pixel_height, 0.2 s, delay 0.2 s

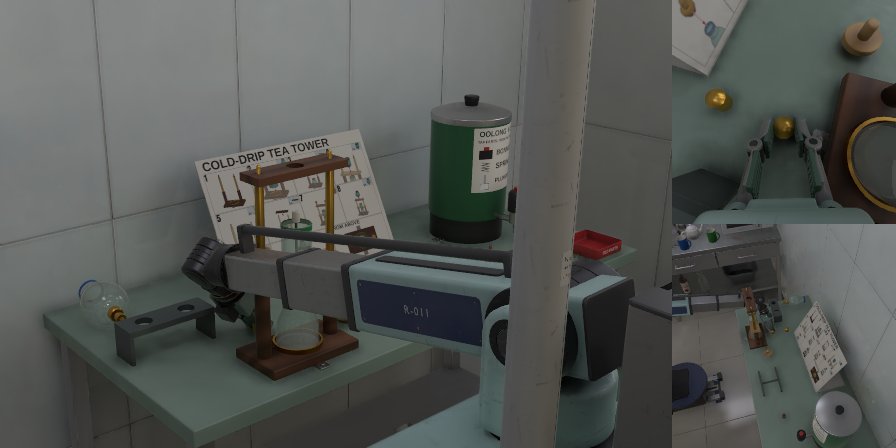R -151 769 1612, 32 77 56, 86 0 -50, 26. Base. Camera 791, 0 33 94, 100 0 0

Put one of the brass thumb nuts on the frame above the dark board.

R256313039500500500474
